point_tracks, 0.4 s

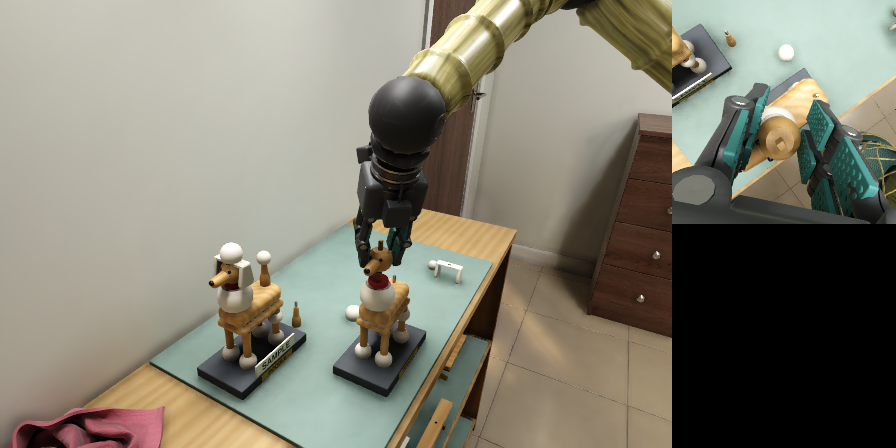R 64 35 680, -7 69 72, 99 -4 14, 37. Camera 549, 2 -91 -42
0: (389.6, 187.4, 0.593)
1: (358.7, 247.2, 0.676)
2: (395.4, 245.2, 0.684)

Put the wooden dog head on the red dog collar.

0: (390.3, 195.7, 0.598)
1: (370.8, 253.5, 0.683)
2: (383.5, 252.6, 0.686)
